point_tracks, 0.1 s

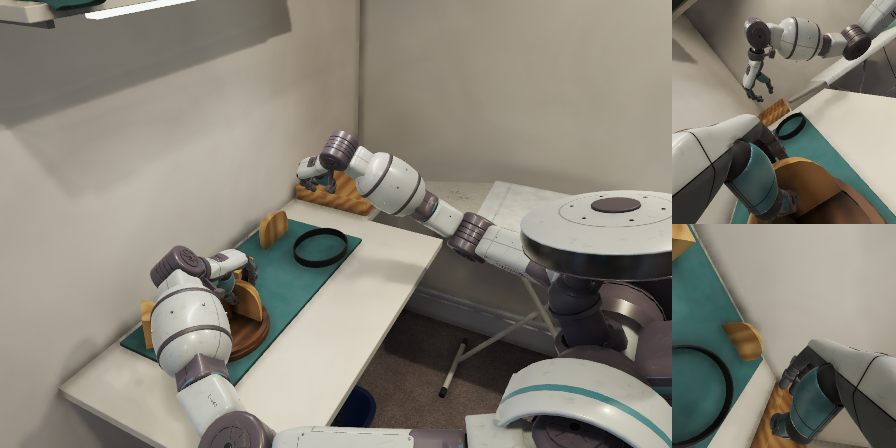R -42 -113 1576, 27 40 88, -89 -23 38, 40, tips 22 28 153, 30 88 155, 6 88 155. L -241 168 1314, 13 66 74, -44 71 -55, 44, tips 22 -26 153, 30 -90 154, 6 -90 154. Base. Camera 936, -1 -86 -52
0: (308.8, 167.2, 1.471)
1: (329.8, 188.4, 1.565)
2: (312.7, 184.4, 1.588)
3: (0.022, 0.028, 0.153)
4: (0.030, 0.088, 0.155)
5: (0.006, 0.088, 0.155)
10: (227.6, 260.2, 1.225)
11: (234.3, 298.2, 1.297)
12: (247.8, 278.8, 1.332)
13: (0.022, -0.026, 0.153)
14: (0.030, -0.090, 0.154)
15: (0.006, -0.090, 0.154)
base: (0.000, 0.000, 0.000)

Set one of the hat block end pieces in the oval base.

0: (308.9, 167.1, 1.470)
1: (329.9, 188.3, 1.564)
2: (312.7, 184.3, 1.587)
10: (227.8, 263.0, 1.227)
11: (236.1, 298.2, 1.304)
12: (246.3, 283.4, 1.330)
13: (0.023, -0.049, 0.148)
14: (0.030, -0.075, 0.151)
15: (0.006, -0.082, 0.152)
